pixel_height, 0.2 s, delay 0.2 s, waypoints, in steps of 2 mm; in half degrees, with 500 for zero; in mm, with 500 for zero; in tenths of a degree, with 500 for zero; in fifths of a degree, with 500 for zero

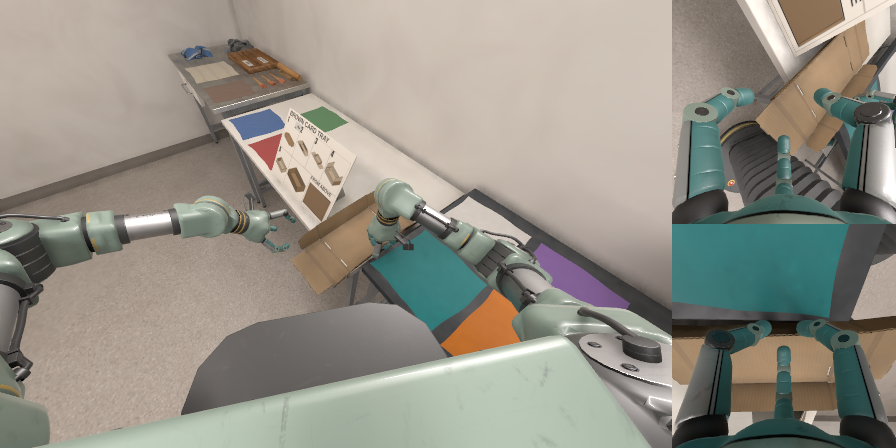R 142 628 390, 0 100 0, -99 0 -12, 32, tips 0 -25 148, 22 13 148, -18 10 146. L -166 574 415, 52 77 38, 62 -64 46, 76, tips 0 46 147, 40 -23 147, -40 -23 147. Base. Head -10 52. Camera 1500, 0 79 61, 100 0 0

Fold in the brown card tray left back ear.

R377234442500500500499t500501499i498499499m499501500 L291231452500498500499i500501499m500500500 B500500500 E499500
